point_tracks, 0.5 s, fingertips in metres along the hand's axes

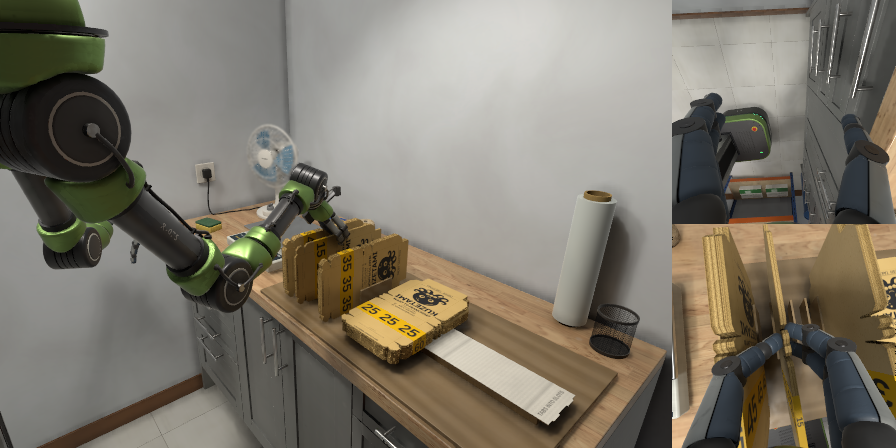R 11 37 1168, 52 68 51, 56 18 -81, 0, tips 0 -8 145, 12 9 146, -12 9 147. L -629 101 1449, 1 92 39, 85 -21 48, 126, tips 0 75 145, 12 -74 147, -12 -74 147. Base. Camera 1538, 0 -93 -36
0: (315.6, 206.3, 1.106)
1: (336.8, 235.4, 1.176)
2: (340.9, 236.9, 1.160)
3 thumb: (0.000, -0.008, 0.145)
4 index: (0.012, 0.009, 0.146)
5 middle: (-0.012, 0.009, 0.147)
10: (148.9, 220.1, 1.402)
11: (176.7, 246.9, 1.484)
12: (132.4, 257.0, 1.414)
13 thumb: (0.000, 0.075, 0.145)
14 index: (0.012, -0.074, 0.147)
15 middle: (-0.012, -0.074, 0.147)
base: (0.000, 0.000, 0.000)

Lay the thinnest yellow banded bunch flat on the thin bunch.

0: (315.6, 186.8, 1.086)
1: (337.3, 217.5, 1.156)
2: (341.4, 218.8, 1.140)
3 thumb: (0.000, 0.015, 0.132)
4 index: (0.012, -0.009, 0.138)
5 middle: (-0.012, -0.011, 0.137)
10: (148.8, 220.1, 1.402)
11: (176.7, 246.9, 1.483)
12: (132.3, 257.0, 1.414)
